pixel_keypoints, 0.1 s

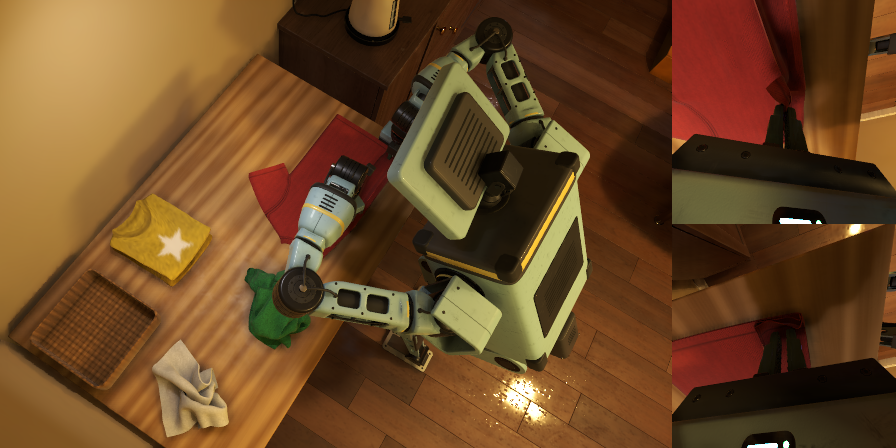R 171 -199 1607, -9 37 92, 81 57 -14, 9. L 14 -32 1449, -8 40 91, 52 80 -31, 4. Base. Camera 1412, 10 -37 -92

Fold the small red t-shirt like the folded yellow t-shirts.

R564368501551394501561404500 L517456490515492491508478492 B500500500
